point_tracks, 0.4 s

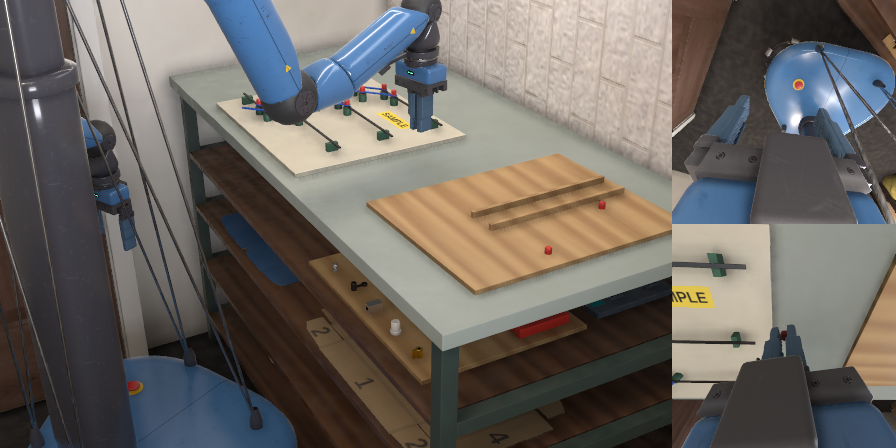R 164 -195 1794, 4 89 46, 62 34 -71, 10. L -471 27 1957, 4 89 46, 79 26 -56, 94. Base. Camera 1508, -4 -89 -46
0: (419.8, 62.5, 1.739)
1: (414.2, 120.4, 1.805)
2: (424.9, 124.5, 1.783)
10: (103.7, 184.2, 1.901)
11: (130.1, 242.9, 1.925)
12: (94.9, 228.4, 1.989)
base: (0.000, 0.000, 0.000)

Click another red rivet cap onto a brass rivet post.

0: (370.7, 51.5, 1.810)
1: (368.5, 108.1, 1.872)
2: (375.1, 110.7, 1.858)
